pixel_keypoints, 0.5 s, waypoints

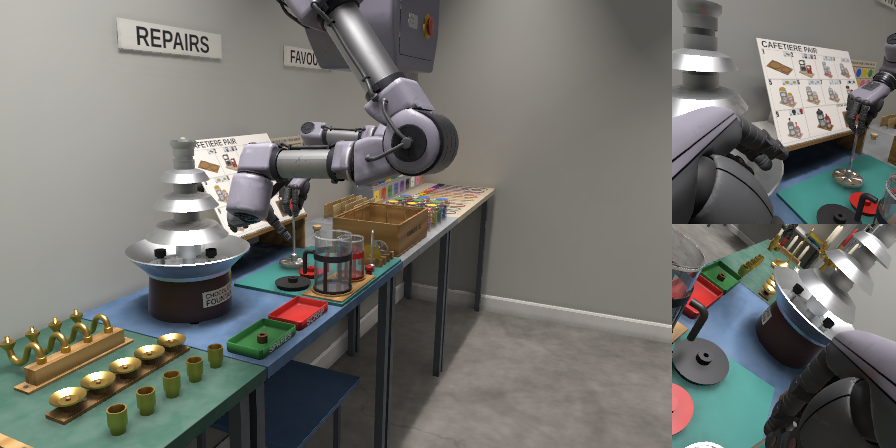R -122 -34 1618, -12 98 13, -51 6 -86, 0, tips 15 40 123, 20 48 124, 5 54 125, -12 43 56, -28 40 51. L -142 2 1173, 37 52 77, 68 41 -60, 96, tips 15 11 123, 26 -103 125, 5 -104 125, -16 -104 122, -40 -101 104. Base. Camera 513, 1 -97 -23

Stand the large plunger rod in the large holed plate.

R464422495461482497455482501t503515494i499494497m500489494r500500500l500500500 L406453500t500500501i500498500m500500500r500500500l500500500 B500500500
